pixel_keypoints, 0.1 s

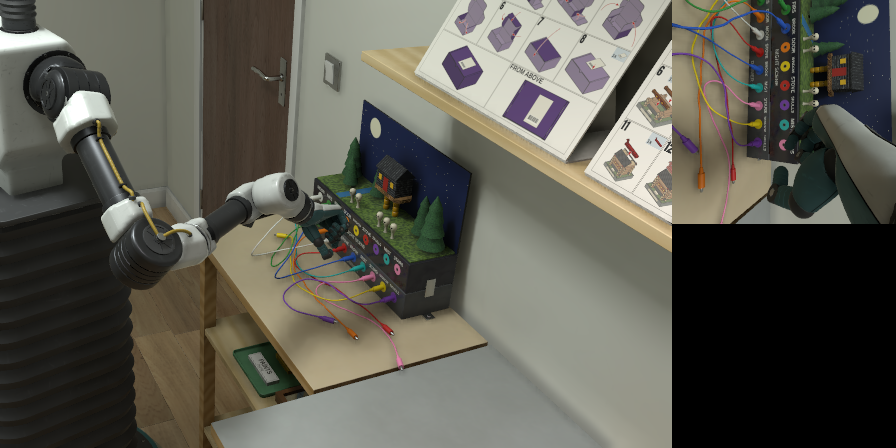R 0 61 1769, 50 82 27, 26 -44 86, 11, tips 17 29 106, 17 66 107, 7 43 74, -10 40 66, -21 39 59. Base. Camera 1067, 8 -88 -47

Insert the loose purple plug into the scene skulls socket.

R471473500498550498503538501t500500500i500500500m500500500r500500500l500500499 B501502494
